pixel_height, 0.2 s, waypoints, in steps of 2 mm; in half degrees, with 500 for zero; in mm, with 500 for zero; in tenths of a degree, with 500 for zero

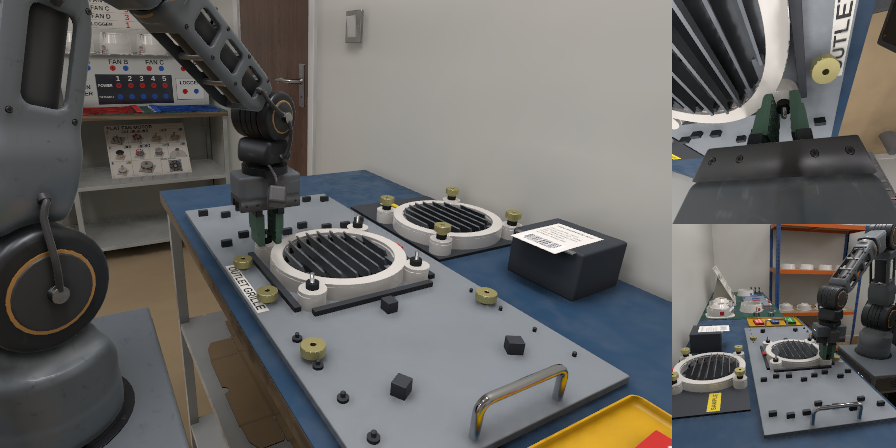R -103 279 690, 0 100 0, -88 0 -47, 16. Base. Camera 1129, 1 35 94, 100 -3 0

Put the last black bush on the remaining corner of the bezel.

R265233425500500500515 B500500500
